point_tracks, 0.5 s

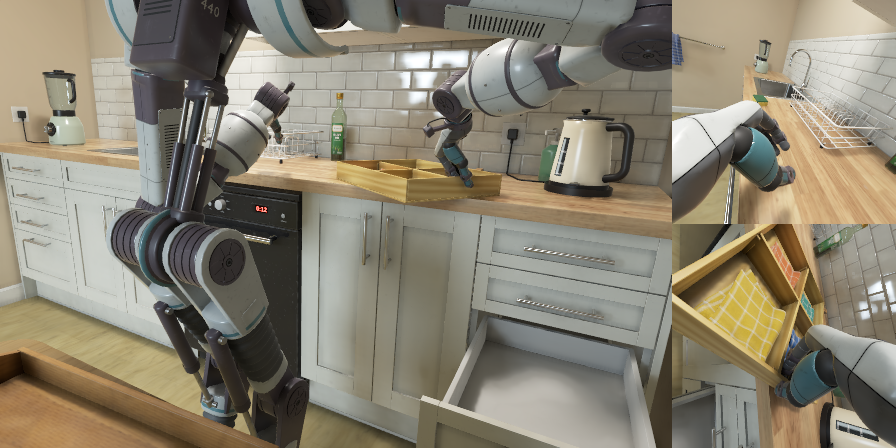R 343 -115 1152, 50 84 23, -22 -13 97, 1, tips 22 46 153, 31 66 155, 6 70 153. L -222 -298 1507, 26 49 83, 87 25 -42, 30, tips 22 -33 153, 30 -83 155, 6 -83 155. Base. Camera 1128, 3 -97 -25
0: (444.1, 140.1, 1.125)
1: (466.3, 180.0, 1.141)
2: (462.2, 179.7, 1.162)
3: (0.022, 0.046, 0.153)
4: (0.031, 0.066, 0.155)
5: (0.006, 0.070, 0.153)
10: (256.8, 112.9, 1.407)
11: (276.9, 138.3, 1.497)
12: (265.2, 135.9, 1.518)
13: (0.022, -0.033, 0.153)
14: (0.030, -0.083, 0.155)
15: (0.006, -0.083, 0.155)
base: (0.000, 0.000, 0.000)

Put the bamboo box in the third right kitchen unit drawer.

0: (429.7, 138.7, 1.164)
1: (450.9, 177.1, 1.186)
2: (447.0, 176.9, 1.205)
3: (0.028, 0.076, 0.140)
4: (0.029, 0.052, 0.150)
5: (0.006, 0.062, 0.150)
10: (256.7, 113.0, 1.408)
11: (276.7, 138.4, 1.497)
12: (265.1, 136.0, 1.518)
13: (0.021, -0.033, 0.153)
base: (0.003, -0.002, -0.077)
